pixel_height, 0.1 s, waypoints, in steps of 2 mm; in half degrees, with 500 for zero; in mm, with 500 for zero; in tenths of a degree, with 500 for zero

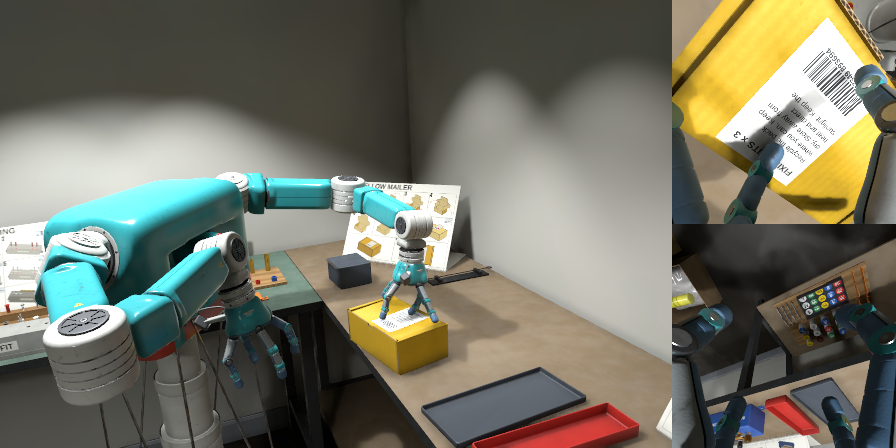R -162 469 838, 26 96 -5, 80 -19 57, 100, tips 0 -57 123, 57 0 123, 0 56 123, -56 0 124. L 127 544 1173, -12 99 -7, -86 -14 -49, 67, tips 0 71 121, 100 0 105, 0 -9 122, -97 0 107. Base. Camera 1461, -2 26 97, 100 8 0

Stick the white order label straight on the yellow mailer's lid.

R266364496500500499501t500500500i500500500m500500500r500500500 L412308459500500500504t500499500i500500500m500496502r499500499 B500500500
